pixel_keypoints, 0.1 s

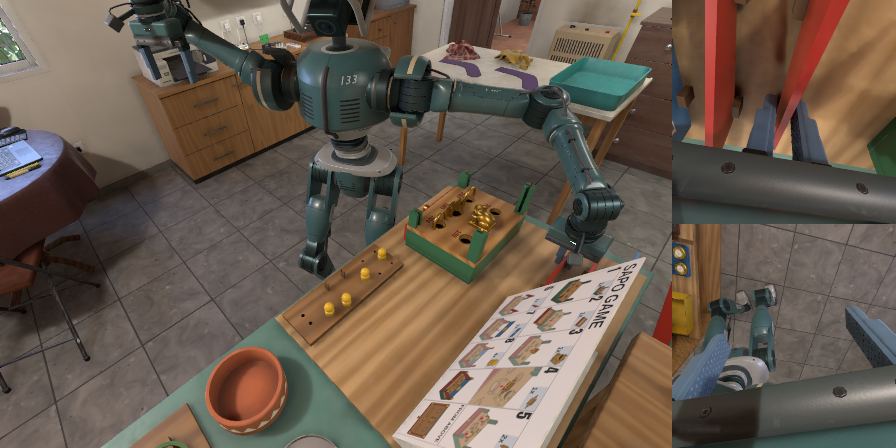R -399 -365 828, 7 73 68, -92 -22 33, 110. L 558 90 818, 22 61 76, -68 -46 57, 15. Base. Camera 712, -7 -73 -68

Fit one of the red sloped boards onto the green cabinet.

R317195500 L743510500722550495731556505 B500500500
